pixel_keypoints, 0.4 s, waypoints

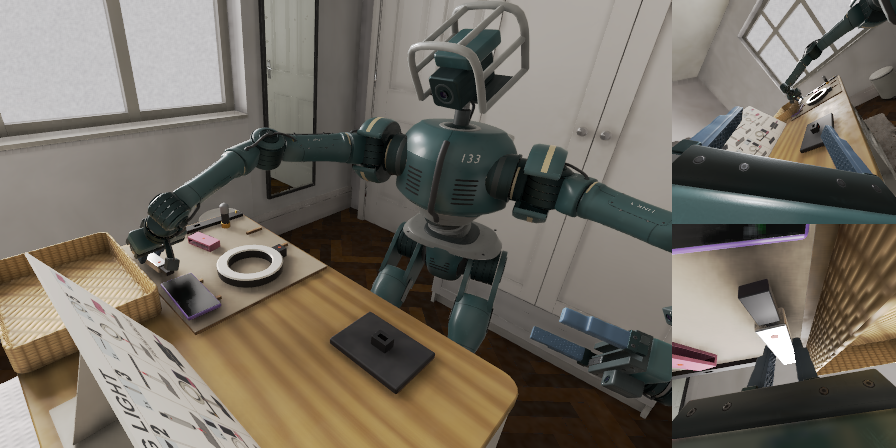R -445 74 906, -53 48 70, -63 32 -70, 25. L 314 150 548, -87 -38 31, 13 44 89, 110. Base. Camera 1334, 4 -89 -45

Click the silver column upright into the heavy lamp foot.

R323490481319524479305531488 L809714500 B500500500
